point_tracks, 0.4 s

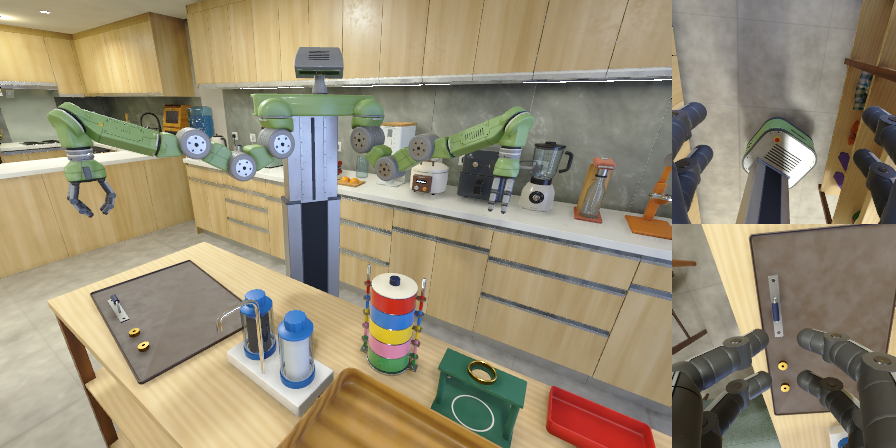R -714 -42 925, -1 93 36, 73 -24 64, 20, tips 19 -18 146, 18 18 146, -18 18 147, -18 -18 147. L 540 -70 1025, -1 93 36, -52 31 -80, 115, tips 19 66 147, 18 -65 147, -18 -65 147, -18 65 147. Base. Camera 642, 1 -93 -37
0: (83.9, 168.8, 0.881)
1: (87.1, 210.3, 0.912)
2: (103.5, 207.4, 0.938)
3: (0.019, -0.018, 0.146)
4: (0.018, 0.018, 0.146)
5: (-0.018, 0.018, 0.147)
6: (-0.018, -0.018, 0.147)
10: (506.0, 165.7, 0.982)
11: (496.1, 207.4, 0.972)
12: (500.4, 197.1, 1.079)
13: (0.019, 0.066, 0.147)
14: (0.018, -0.065, 0.147)
15: (-0.018, -0.065, 0.147)
16: (-0.018, 0.065, 0.147)
base: (0.000, 0.000, 0.000)

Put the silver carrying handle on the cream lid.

0: (84.0, 168.8, 0.882)
1: (87.2, 210.4, 0.912)
2: (103.6, 207.5, 0.938)
4: (0.018, 0.018, 0.147)
10: (506.0, 165.7, 0.982)
11: (496.0, 207.3, 0.973)
12: (500.3, 197.0, 1.080)
16: (-0.018, 0.065, 0.146)
base: (-0.032, -0.036, 0.050)
